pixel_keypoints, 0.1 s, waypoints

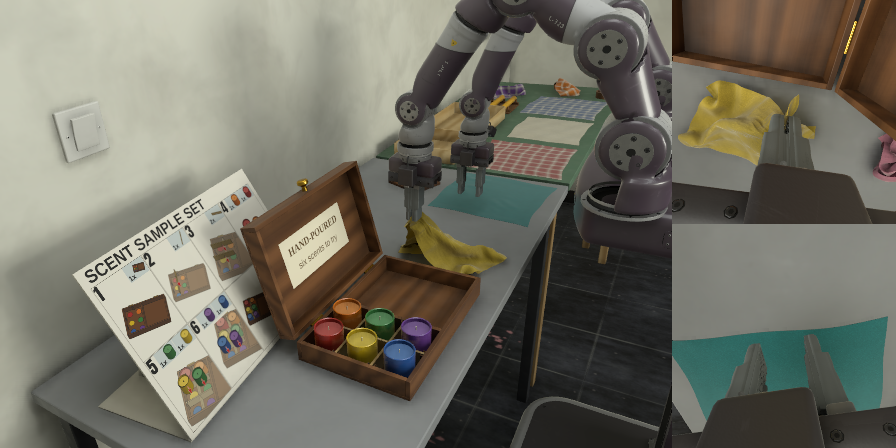R 343 -89 1415, 5 90 44, -86 -18 48, 36. L 161 -22 1142, 5 89 45, -85 -20 48, 2. Base. Camera 650, -6 -89 -45

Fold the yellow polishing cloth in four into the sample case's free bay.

R635380500643449500622444500 L582385498575465500587469498 B500500500
